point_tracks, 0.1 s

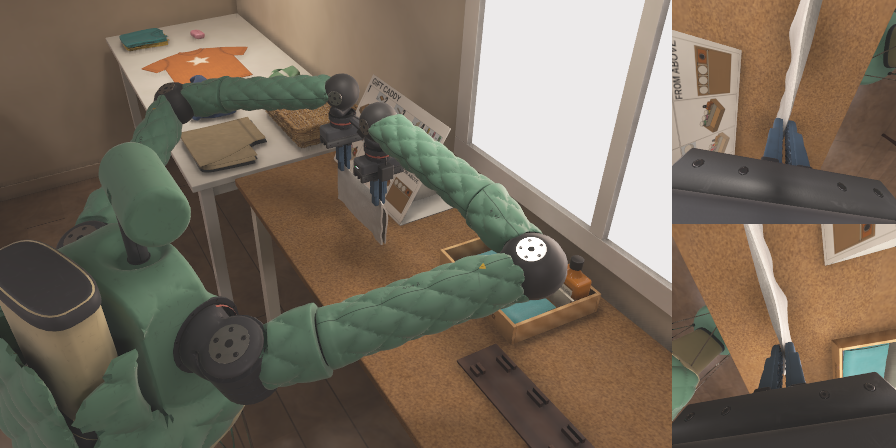R 103 -60 1548, 3 81 59, 90 -28 33, 6. L 21 -157 1686, 4 81 59, -90 28 -33, 6. Base. Camera 1057, -4 -81 -59
0: (377.6, 155.2, 1.478)
1: (372.7, 199.6, 1.544)
2: (382.1, 196.8, 1.553)
10: (341.6, 123.0, 1.616)
11: (338.6, 165.1, 1.682)
12: (347.3, 162.7, 1.690)
base: (0.000, 0.000, 0.000)

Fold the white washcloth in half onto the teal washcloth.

0: (377.7, 155.3, 1.477)
1: (372.5, 199.8, 1.542)
2: (382.4, 196.8, 1.551)
10: (341.8, 123.1, 1.615)
11: (338.5, 165.2, 1.681)
12: (347.7, 162.7, 1.690)
